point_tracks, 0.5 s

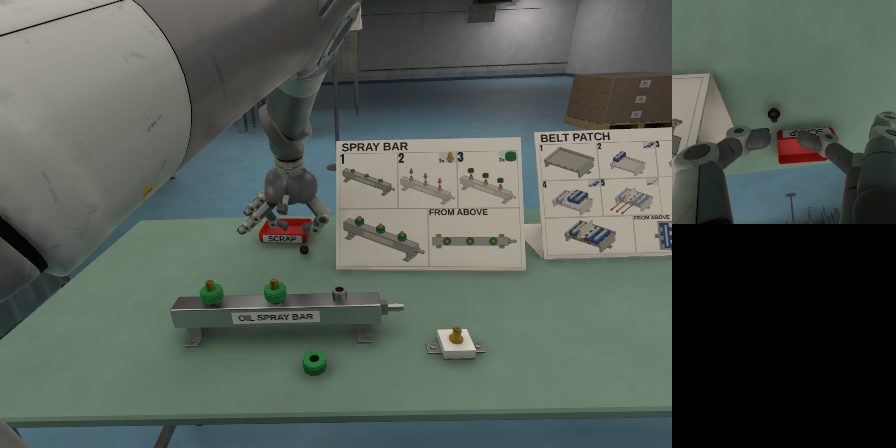R -97 13 884, -1 74 67, -99 -11 11, 30, tips 0 -28 158, 30 120 161, 0 26 160, -30 125 157. Base. Camera 458, -4 -91 -42
0: (290.8, 187.6, 0.803)
1: (304.7, 229.5, 0.881)
2: (284.0, 227.1, 0.887)
3: (0.000, -0.028, 0.158)
4: (0.030, 0.120, 0.161)
5: (0.000, 0.026, 0.160)
6: (-0.030, 0.125, 0.157)
base: (0.000, 0.000, 0.000)

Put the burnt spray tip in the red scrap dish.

0: (300.9, 196.4, 0.858)
1: (311.0, 239.2, 0.924)
2: (290.7, 238.3, 0.922)
4: (0.030, 0.125, 0.156)
